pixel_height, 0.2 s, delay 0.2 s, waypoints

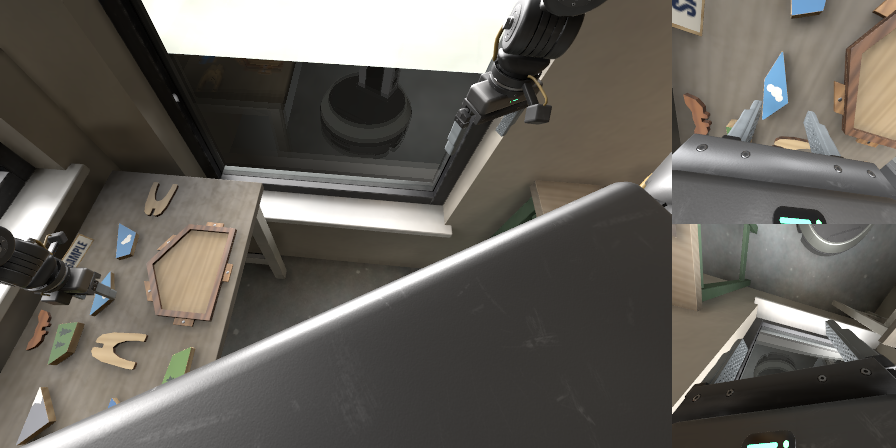R 275 448 428, 0 100 0, -92 0 -40, 110. L -565 717 195, 0 100 0, 100 0 0, 60. Base. Camera 776, 0 88 47, 100 0 0

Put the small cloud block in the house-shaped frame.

R477137327 L093294047500491500500 B500500500
